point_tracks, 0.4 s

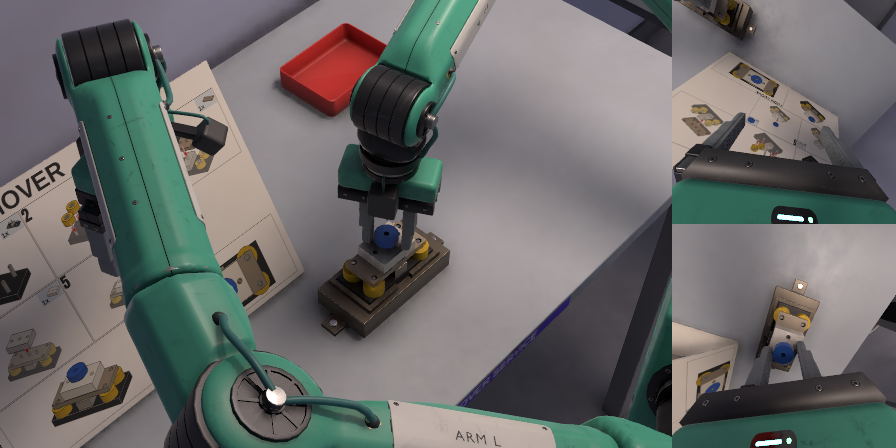R 62 12 1279, 1 65 76, 97 19 -17, 37. L -198 -2 1092, 2 65 76, -42 69 -59, 110. Camera 1073, -1 -65 -76
0: (389.6, 163.4, 1.188)
1: (363.6, 228.7, 1.284)
2: (409.7, 237.7, 1.274)
10: (121.4, 136.9, 1.001)
11: (106.5, 266.3, 1.054)
12: (173.1, 178.5, 1.130)

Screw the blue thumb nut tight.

0: (388.6, 163.3, 1.188)
1: (363.2, 237.9, 1.274)
2: (408.6, 228.5, 1.283)
10: (121.4, 137.1, 1.001)
11: (106.4, 266.5, 1.053)
12: (173.0, 178.6, 1.130)
